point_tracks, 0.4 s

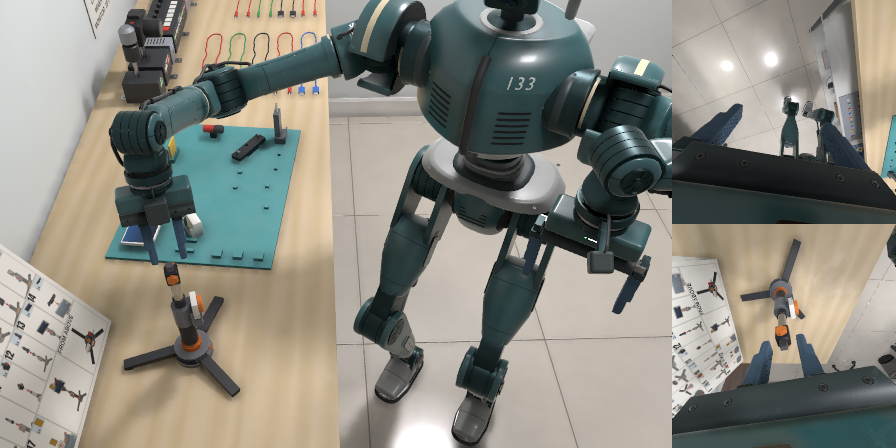R -269 46 1020, 6 85 52, 95 -21 23, 34. L 313 78 838, 0 70 71, -85 -38 37, 110. Base. Camera 1025, 0 -70 -71
0: (151.1, 185.7, 0.958)
1: (149.8, 255.6, 1.014)
2: (184.1, 248.2, 1.026)
10: (599.4, 218.1, 0.752)
11: (525.2, 262.8, 0.862)
12: (622.8, 303.3, 0.813)
base: (0.000, 0.000, 0.000)

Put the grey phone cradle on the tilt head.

0: (195.4, 155.1, 1.016)
1: (177.5, 218.9, 1.071)
2: (209.0, 214.8, 1.095)
10: (599.4, 218.0, 0.752)
11: (525.2, 262.7, 0.862)
12: (622.8, 303.2, 0.814)
